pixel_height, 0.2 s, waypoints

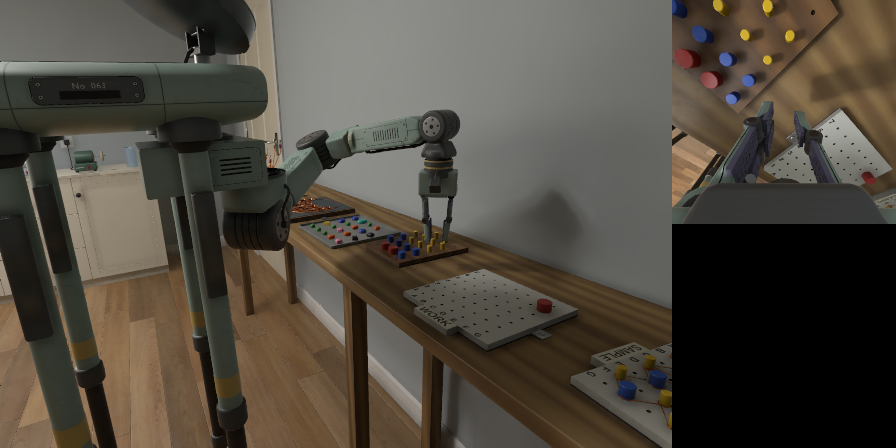R 226 294 908, 0 100 0, 95 -1 -32, 26. Base. Camera 383, -1 28 96, 100 4 0

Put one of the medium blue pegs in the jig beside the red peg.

R408222090501500502500 B500500500
